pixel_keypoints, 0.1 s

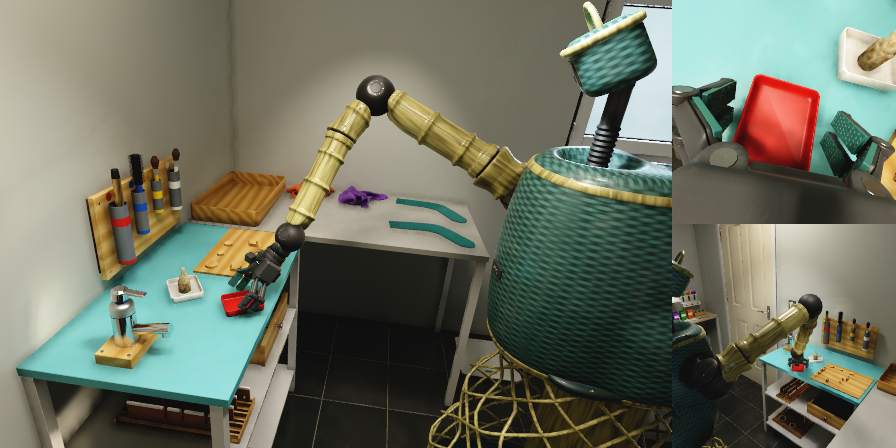R -278 213 1212, -64 77 4, -41 -39 82, 112. Base. Camera 731, 7 -91 -40

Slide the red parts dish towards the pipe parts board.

R429561500408624509399594492 B500500500
